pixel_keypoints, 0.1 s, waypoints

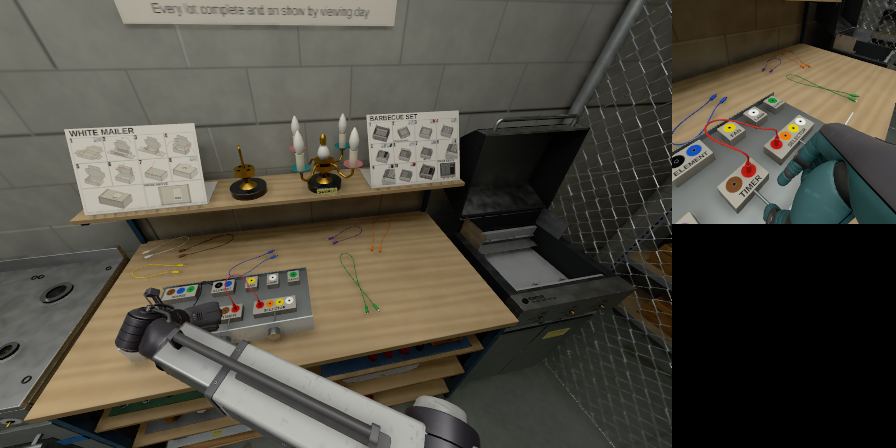R -387 277 723, -35 46 82, 86 -19 47, 7, tips 15 29 122, 15 66 123, 6 36 87, -8 31 78, -18 32 70. Base. Camera 825, 0 -79 -61

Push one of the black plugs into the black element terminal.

R361653473363674464370670459t500500500i500500500m500500500r500499499l501500500 B500500500
